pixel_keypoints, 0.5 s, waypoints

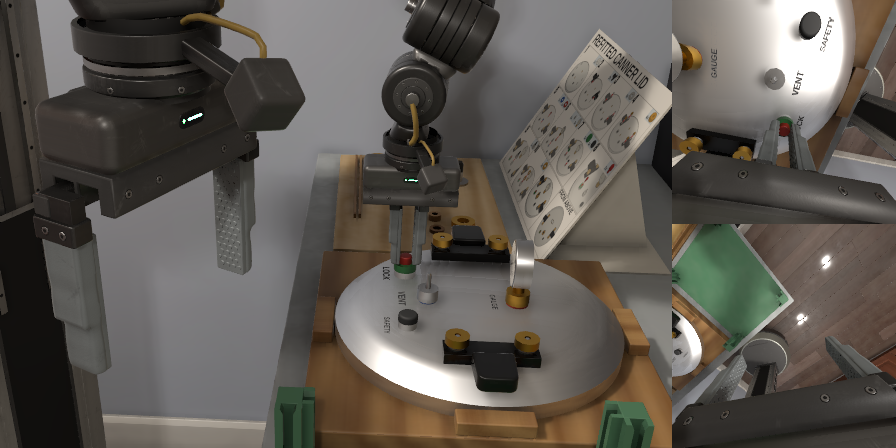R -93 39 454, -2 90 43, -50 36 -78, 110. L 86 35 1006, -2 90 43, -100 -4 4, 15. Base. Camera 567, 2 -90 -43

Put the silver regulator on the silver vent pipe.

R316289500 L575389497552524496588527496 B500500500
